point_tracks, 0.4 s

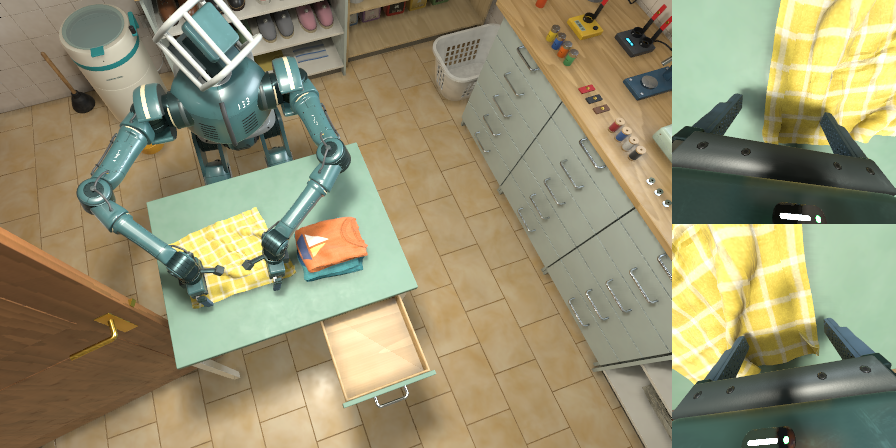R -416 201 1379, 6 42 90, 32 85 -42, 106. L -206 151 1396, -16 47 87, -28 -86 42, 110. Base. Camera 2184, 0 -40 -92
0: (191.3, 274.2, 1.270)
1: (201.0, 268.5, 1.405)
2: (208.7, 304.3, 1.352)
10: (272.8, 254.4, 1.292)
11: (267.1, 251.8, 1.423)
12: (275.9, 288.2, 1.369)
base: (0.000, 0.000, 0.000)

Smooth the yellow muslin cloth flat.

0: (189.8, 271.0, 1.261)
1: (201.4, 273.7, 1.383)
2: (205.6, 293.0, 1.355)
10: (271.5, 249.5, 1.287)
11: (267.2, 254.3, 1.407)
12: (273.1, 276.4, 1.375)
